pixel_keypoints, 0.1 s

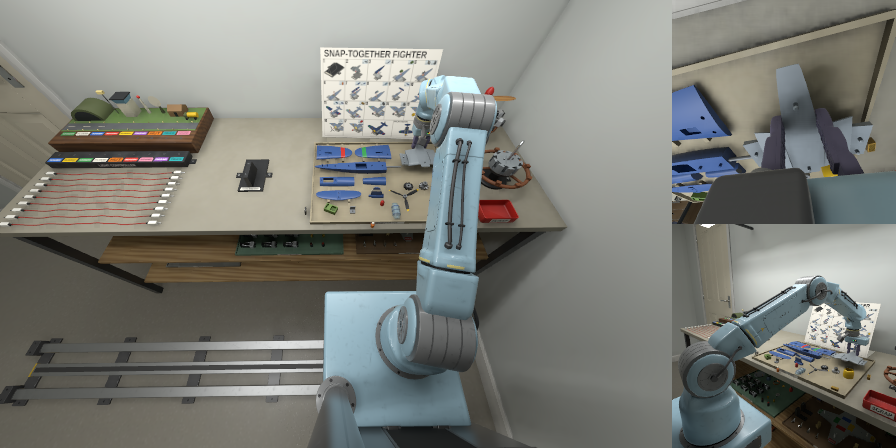R 304 -302 859, 0 53 85, 100 -1 0, 31. Base. Camera 620, 0 -53 -85

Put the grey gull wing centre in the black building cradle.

R588336497575380497580380497
